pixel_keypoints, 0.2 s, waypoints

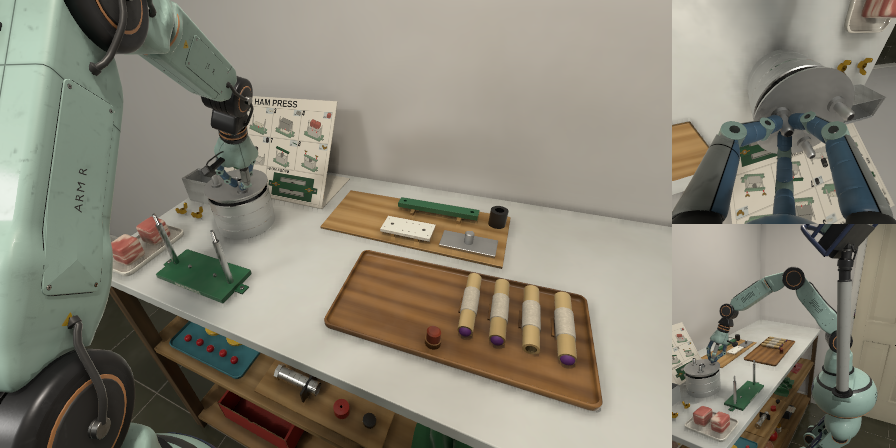R -235 -102 868, -12 58 81, -52 -73 45, 10, tips 0 -10 146, 12 8 147, -12 8 147. Base. Camera 553, -9 -81 -58

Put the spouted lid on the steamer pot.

R400393513408450513404442509t500515492i474487482m526488482 B500500500
